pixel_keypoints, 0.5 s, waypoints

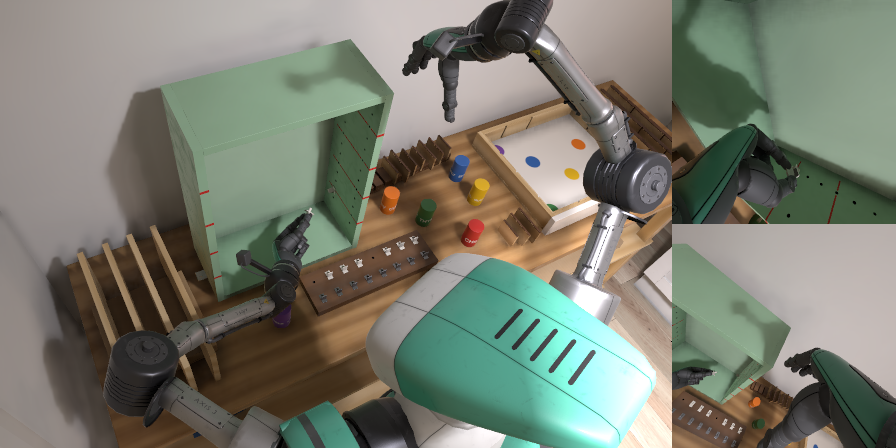R 150 -214 866, -10 57 81, -46 -75 47, 96, tips 15 -12 123, 21 106 124, 4 106 125, -13 107 122, -28 104 102. L -71 -11 1213, 55 -78 31, 48 -1 -88, 2, tips 16 -34 124, 16 -57 126, 7 -44 68, -10 -41 61, -21 -40 55. Base. Camera 1126, 10 -57 -81

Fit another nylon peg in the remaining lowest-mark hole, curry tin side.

R612203500 L432541501475493507471490501t501495499i501504499m500500501r500500500l500500500 B500500500
